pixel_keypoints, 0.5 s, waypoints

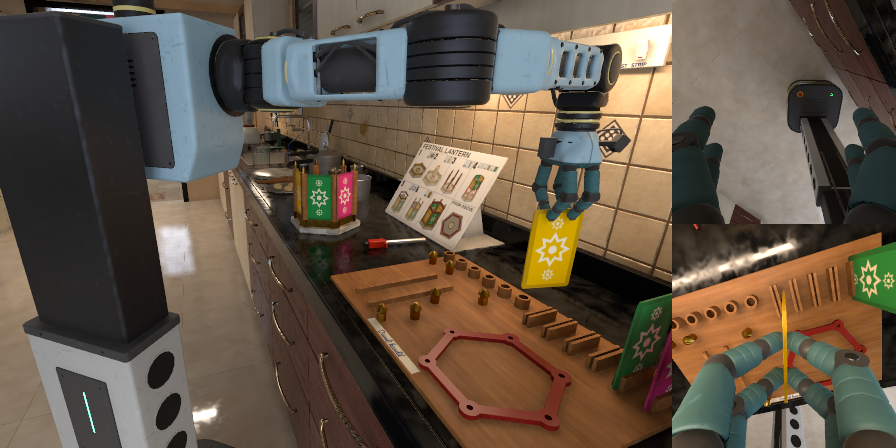R 377 -21 614, 0 95 32, 10 32 -94, 0, tips 19 -6 130, 19 7 130, -19 8 130, -19 -5 131. L -452 -290 1009, -1 95 32, 95 11 -31, 112, tips 19 66 131, 19 -66 131, -19 -66 131, -19 66 131. Base. Camera 415, 1 -95 -32

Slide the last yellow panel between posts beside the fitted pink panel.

R627316750621403732620405740t500518489i500472481m500471481r500528480 L331274500357344500319342500 B500500500
